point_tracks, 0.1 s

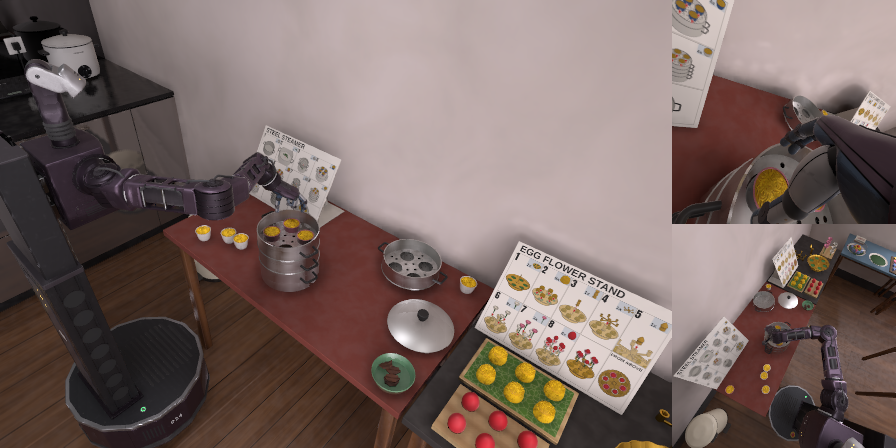R -153 -51 1402, -4 79 61, 99 -6 13, 71, tips 12 -2 105, 20 82 106, 5 81 106, -8 35 49, -18 35 44. Base. Camera 1044, 4 -79 -61
0: (287.8, 176.8, 1.329)
1: (275.2, 208.4, 1.396)
2: (302.6, 207.0, 1.408)
3: (0.012, -0.002, 0.105)
4: (0.020, 0.082, 0.106)
5: (0.005, 0.081, 0.106)
6: (-0.008, 0.035, 0.049)
7: (-0.018, 0.035, 0.044)
base: (0.000, 0.000, 0.000)

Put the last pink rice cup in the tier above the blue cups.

0: (283.7, 168.8, 1.365)
1: (270.8, 201.1, 1.427)
2: (299.1, 197.5, 1.451)
3: (0.012, -0.006, 0.105)
4: (0.020, 0.085, 0.106)
5: (0.005, 0.085, 0.106)
6: (-0.008, 0.034, 0.054)
7: (-0.018, 0.034, 0.047)
